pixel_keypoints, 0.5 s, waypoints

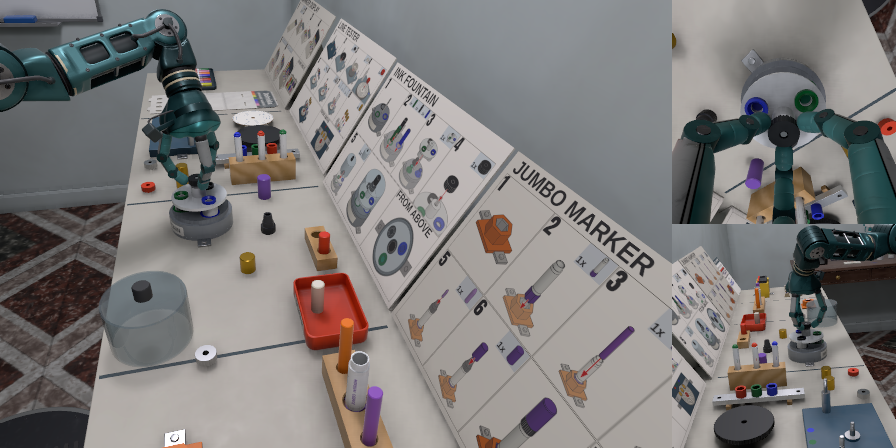R -254 -86 872, -5 83 56, -60 -47 65, 29, tips 0 -23 151, 20 12 151, -19 11 151. Camera 1361, 4 -83 -55

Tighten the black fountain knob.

R352336499378428523344431476t500496500i504503501m495503500
